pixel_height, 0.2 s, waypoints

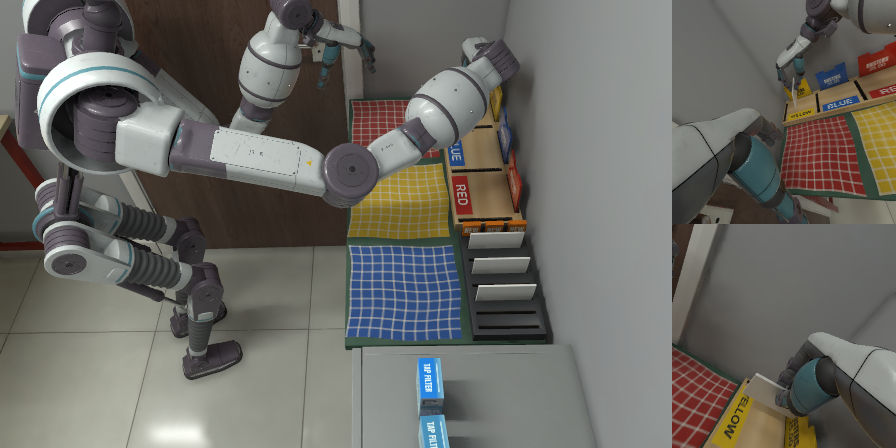R 281 969 1258, 0 95 32, 3 -32 95, 0, tips 21 47 153, 30 67 155, 6 68 154. L -46 923 1239, 0 100 0, -91 0 -41, 119, tips 21 14 152, 30 -130 154, 6 -130 154. Base. Camera 1125, -6 78 62, 100 8 0

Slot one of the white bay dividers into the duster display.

R466069146502500499501t502517494i499488495m500496498 L345074202500500500500
